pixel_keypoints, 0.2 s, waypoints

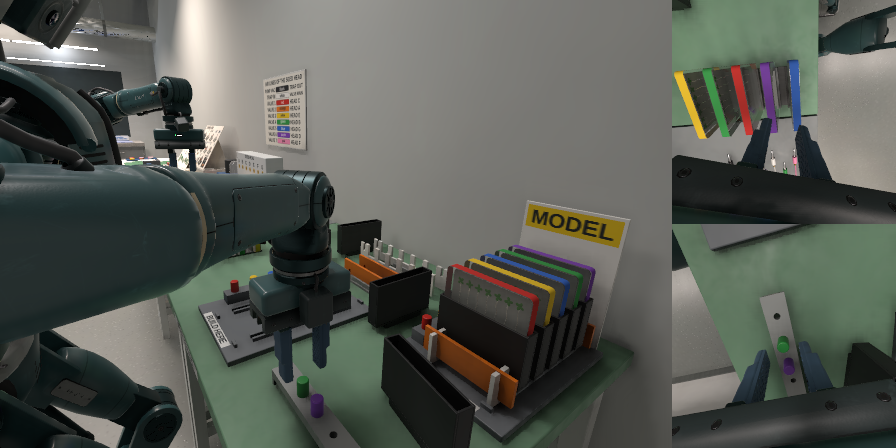R -41 173 425, -1 96 28, 83 -15 53, 36. L -390 -120 877, -2 96 28, -97 6 -26, 30. Base. Camera 358, 1 -96 -28

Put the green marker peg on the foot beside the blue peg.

R465597514446737513486712513 L344358500 B500500500
